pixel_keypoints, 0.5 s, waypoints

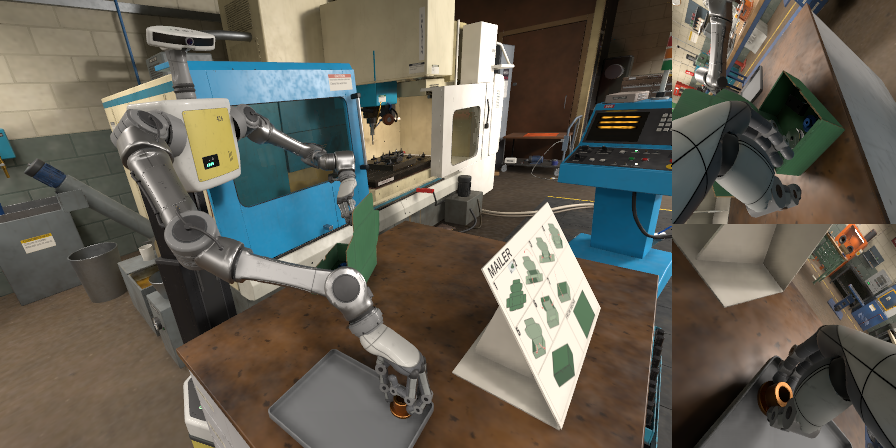R 121 326 589, 1 98 20, 87 9 -49, 26, tips 15 30 134, 26 72 136, 7 72 136, -11 44 72. L 68 -19 1177, 43 88 20, 37 -37 85, 30, tips 15 -27 134, 25 -74 135, 6 -74 135, -11 -75 132. Base. Camera 1404, -9 -93 -36

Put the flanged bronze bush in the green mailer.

R565671501557754493570761509t503527490i498486495m500486494r500500497 L503448500520487504515496496t500500500i500500500m500501500 B500500500
